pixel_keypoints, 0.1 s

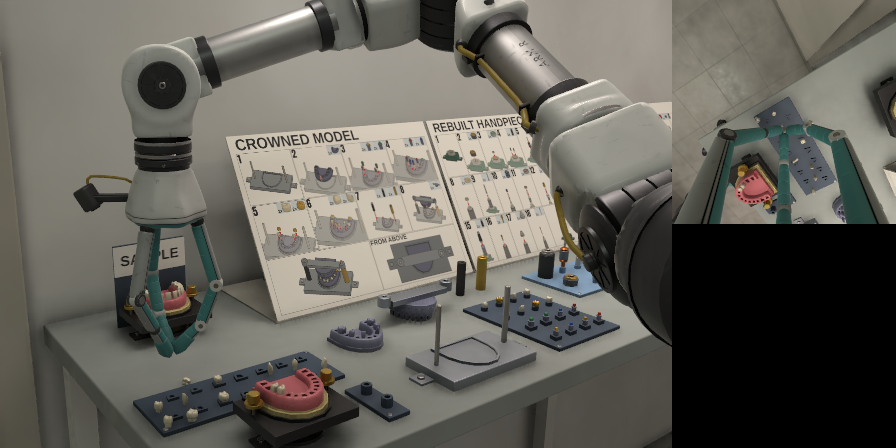R -186 135 816, -2 97 25, 41 -22 89, 3, tips 0 -9 199, 8 6 199, -5 3 199. Base. Camera 417, 1 -97 -25

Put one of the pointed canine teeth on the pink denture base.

R372525463368685470379676464t500504498i495496498m503499499 B500500500
